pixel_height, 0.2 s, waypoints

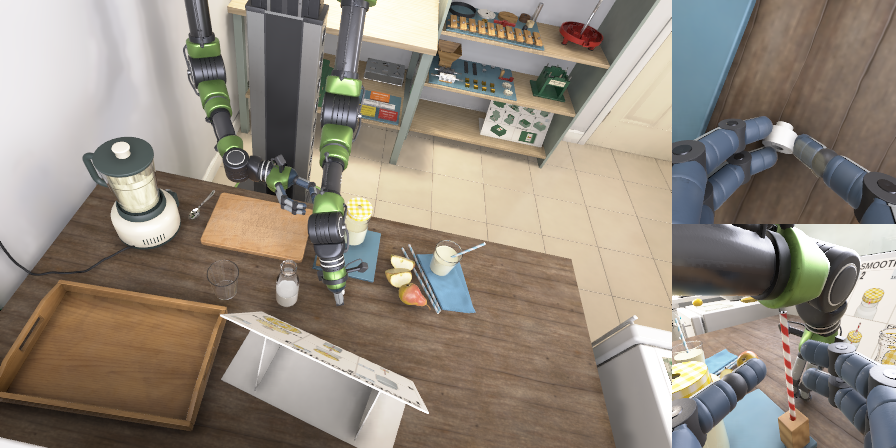R 27 825 722, 67 0 -75, -75 0 -67, 25, tips 0 -22 146, 12 21 147, -12 21 147. L 132 988 557, 22 97 13, 14 10 -99, 11, tips 0 14 144, 12 -17 147, -12 -12 145. Base. Camera 1010, 10 78 62, 99 -12 0

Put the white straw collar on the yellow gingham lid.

R307203185500500500501t500500500i500500500m500500500 L338290021500500500489t500494498i500511496m500500500 B500500500
